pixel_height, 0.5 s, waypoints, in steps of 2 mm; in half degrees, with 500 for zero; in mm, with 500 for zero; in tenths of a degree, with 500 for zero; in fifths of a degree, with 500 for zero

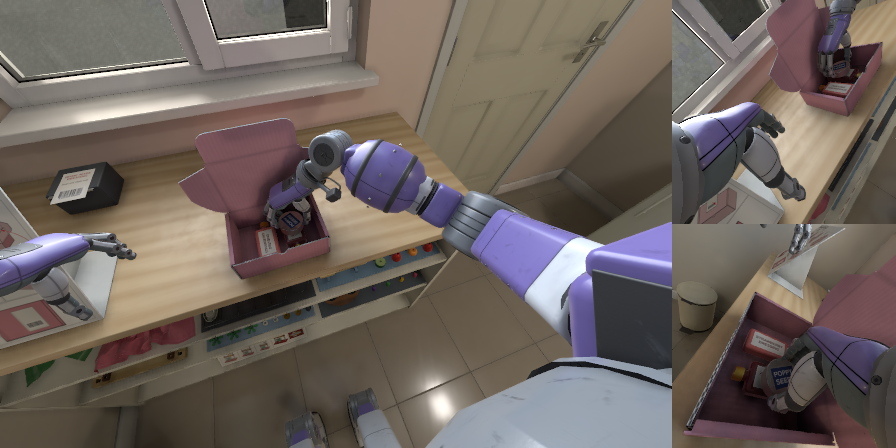R -111 481 356, 0 100 0, -100 0 -8, 54, tips 15 13 125, 21 82 125, 4 81 126, -13 76 122. L -380 377 155, 0 100 0, -12 0 -99, 88, tips 15 4 124, 21 -99 126, 4 -98 126, -12 -99 122. Base. Head -18 54. Camera 1389, 0 81 59, 100 0 0

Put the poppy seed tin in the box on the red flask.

R290221453500500500487t500499500i500501500m500501500r500500500 L105280506500500500480t500489500i500510500m500511500r500512500 B500500500
